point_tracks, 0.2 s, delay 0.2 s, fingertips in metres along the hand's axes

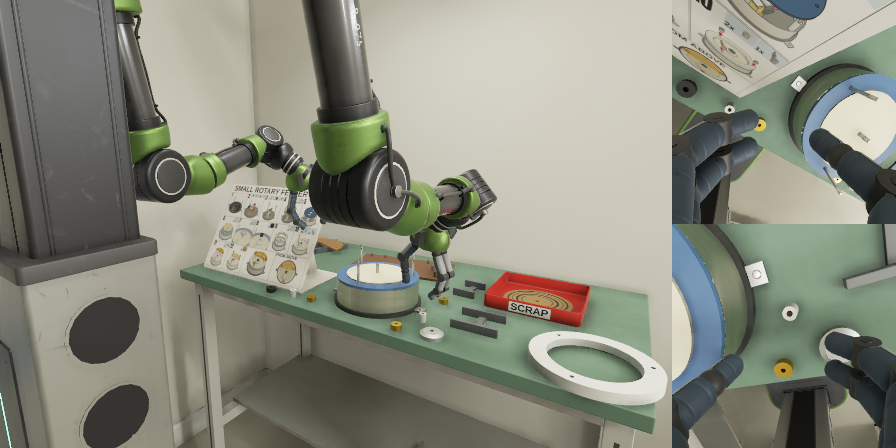R 188 133 888, -10 94 31, 67 30 -68, 60, tips 0 -39 145, 12 38 146, -12 38 147. L -63 -8 1081, 22 96 18, 97 -21 -8, 38, tips 0 28 146, 12 -27 147, -12 -27 147. Base. Camera 409, -1 -98 -20
0: (429.2, 232.4, 0.850)
1: (405.4, 276.2, 0.915)
2: (435.1, 290.7, 0.860)
3 thumb: (0.000, -0.039, 0.145)
4 index: (0.012, 0.038, 0.146)
5 middle: (-0.012, 0.038, 0.147)
10: (300.8, 176.3, 1.059)
11: (321.9, 217.6, 1.079)
12: (301.1, 222.2, 1.083)
13 thumb: (0.000, 0.028, 0.146)
14 index: (0.012, -0.027, 0.147)
15 middle: (-0.012, -0.027, 0.147)
base: (0.000, 0.000, 0.000)

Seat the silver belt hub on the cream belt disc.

0: (431.9, 260.0, 0.820)
1: (416.1, 309.4, 0.874)
2: (446.3, 321.5, 0.810)
3 thumb: (0.000, -0.040, 0.145)
4 index: (0.012, 0.038, 0.147)
10: (274.9, 158.4, 1.078)
11: (286.8, 201.6, 1.116)
12: (267.0, 203.5, 1.088)
